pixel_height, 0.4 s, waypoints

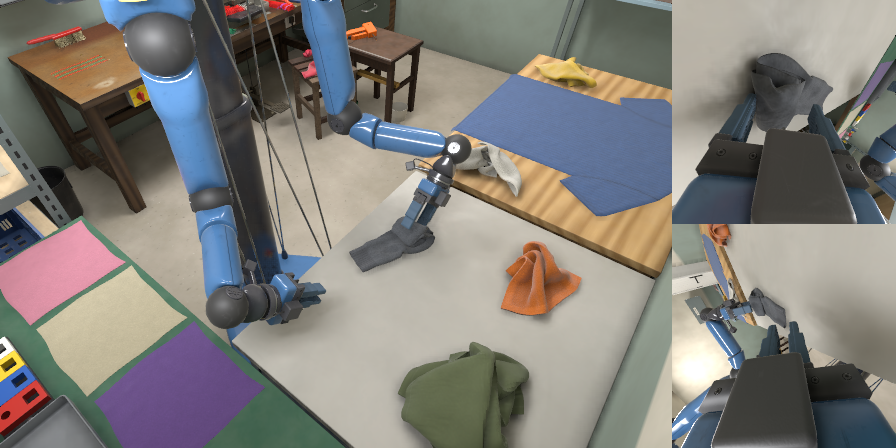R -69 786 547, 66 56 50, -44 83 -34, 17. L 185 857 816, -46 77 -45, -55 -64 -53, 76. Base. Camera 1047, -2 72 69, 100 3 0

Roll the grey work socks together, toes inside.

R315293261 L412225190500500500460 B500500500
